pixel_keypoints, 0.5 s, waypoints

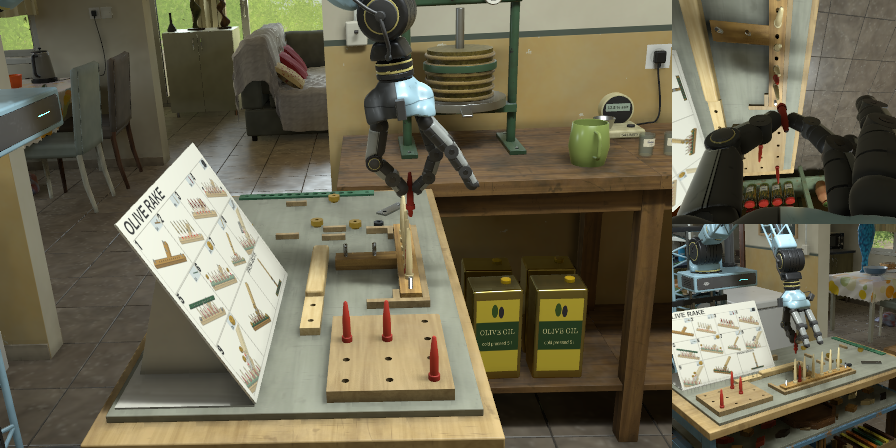R 123 -69 1207, 16 93 33, 99 -14 -8, 4, tips 0 -15 175, 30 99 175, 0 12 177, -30 99 175. Base. Camera 565, -5 -94 -34

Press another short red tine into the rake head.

R560354563563452561574450561t500530483i500500500m500455469r500500500
